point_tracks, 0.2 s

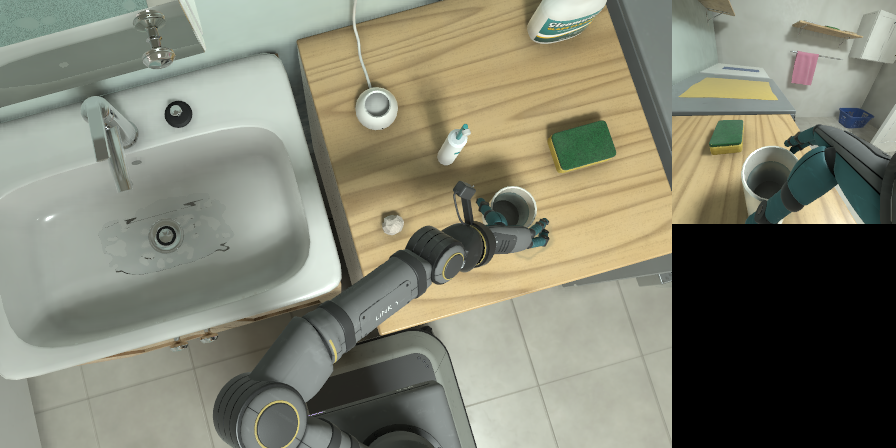R 273 -15 1106, 21 -44 87, 94 34 -5, 81, tips 13 -12 103, 18 90 104, 3 89 105. Camera 2039, -1 -14 -99
0: (512.1, 249.7, 1.001)
1: (480.5, 202.1, 1.108)
2: (542.2, 224.3, 1.103)
3: (0.013, -0.012, 0.103)
4: (0.018, 0.090, 0.104)
5: (0.003, 0.089, 0.105)

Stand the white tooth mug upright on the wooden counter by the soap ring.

0: (513.6, 259.8, 0.963)
1: (481.3, 209.5, 1.070)
2: (545.4, 232.5, 1.065)
3: (0.013, -0.011, 0.103)
4: (0.018, 0.089, 0.104)
5: (0.003, 0.090, 0.105)
